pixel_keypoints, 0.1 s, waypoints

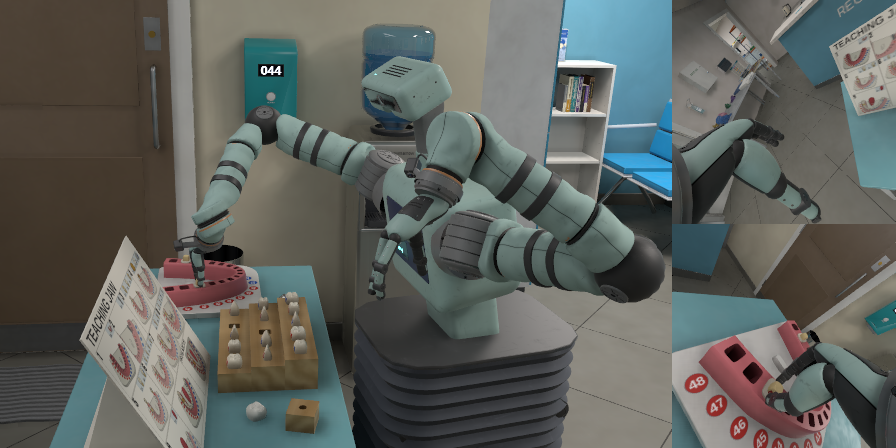R -317 128 1702, -3 95 31, -40 -30 87, 8, tips 13 25 105, 13 52 106, 6 37 52. L 85 73 980, -3 95 32, 68 -21 70, 81, tips 13 10 103, 18 -89 104, 3 -90 105. Base. Camera 736, 3 -95 -32

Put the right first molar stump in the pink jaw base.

R361505499365582497362575501t500497500i499504500m500500501 L568451500586565500538594501 B501500500
